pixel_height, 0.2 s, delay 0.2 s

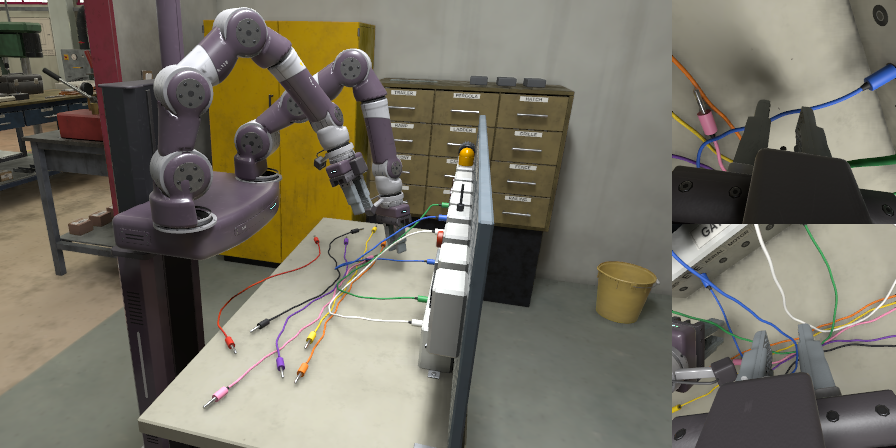R 72 367 1117, 40 91 -13, -56 13 -82, 27. L 183 527 1251, 17 98 -10, 53 -18 -83, 27. Base. Camera 591, 1 35 94, 100 -2 0

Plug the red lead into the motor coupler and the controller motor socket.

R355212213499505501500 L392245065512488504500 B500500500
